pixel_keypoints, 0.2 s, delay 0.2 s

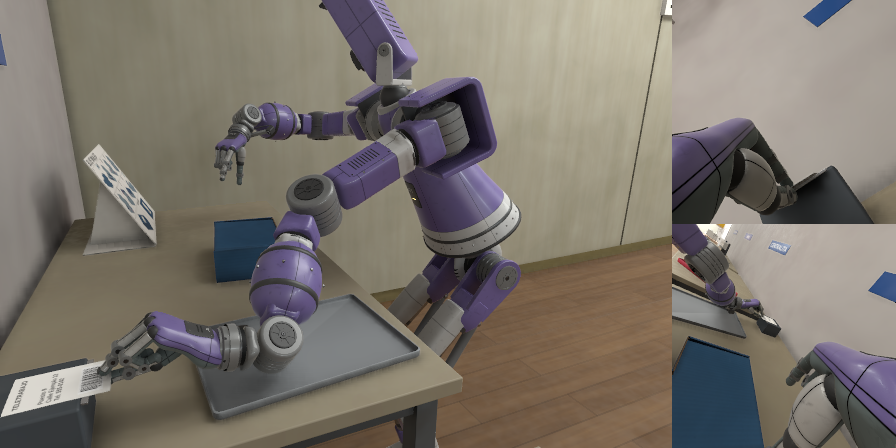R -293 -127 1248, -6 100 0, -24 -2 -97, 58, tips 15 -3 125, 15 97 125, 6 44 74, -10 40 66. L -298 195 591, -82 53 -22, 40 81 43, 0, tips 15 -40 124, 16 -53 126, 6 -44 68, -10 -40 60. Base. Camera 1230, -1 -96 -29

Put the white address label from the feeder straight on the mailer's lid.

R398367500402433503387428497t500500500i501500500m500500500r500500500 L357629498282714498272695495t501492498i501507498m500499497r500499499 B500500500
